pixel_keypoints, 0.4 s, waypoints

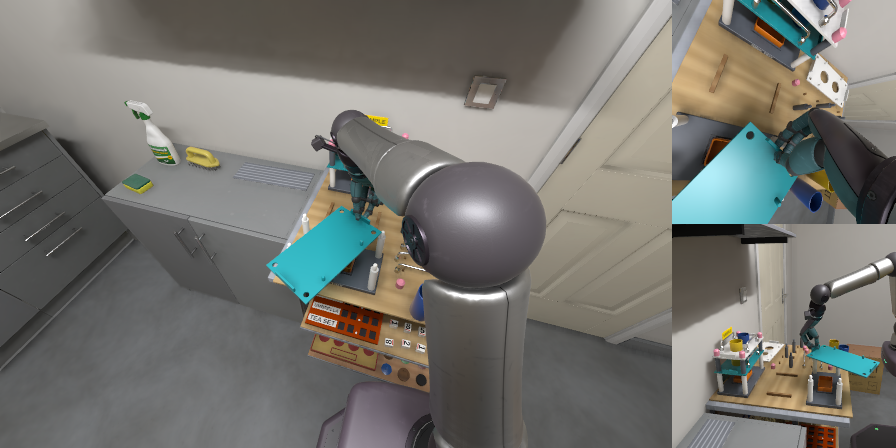R 64 -26 685, -9 91 41, 58 -29 76, 1, tips 16 37 124, 23 55 125, 3 53 124, -10 44 56, -21 38 54. Base. Camera 1517, 0 -66 -75

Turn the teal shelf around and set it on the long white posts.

R551430460530494481535495468t502528488i498487494m501489494r500500500l501500500
